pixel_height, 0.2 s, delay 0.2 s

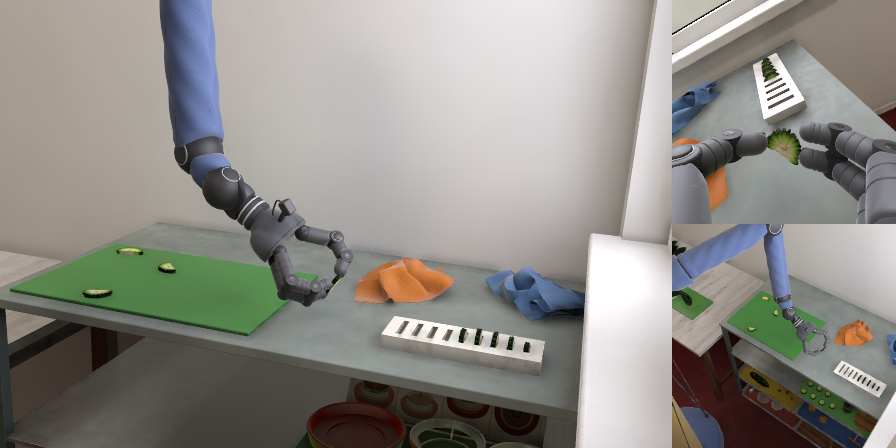R 19 432 1235, 79 54 -30, -55 41 -73, 32, tips 0 -29 158, 15 25 159, -15 27 160. Base. Camera 515, 1 26 97, 100 -5 0

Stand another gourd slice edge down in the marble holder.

R366288082470485496496t500502499i500501500m500497499
